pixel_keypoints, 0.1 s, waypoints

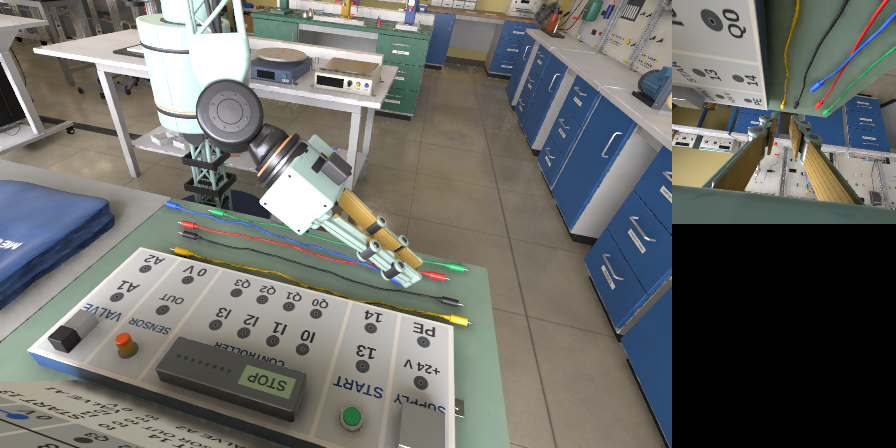R 110 66 555, 75 62 23, 24 -58 78, 24. Camera 1279, 8 -79 -61

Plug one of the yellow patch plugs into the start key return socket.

R544521496597602501597576494
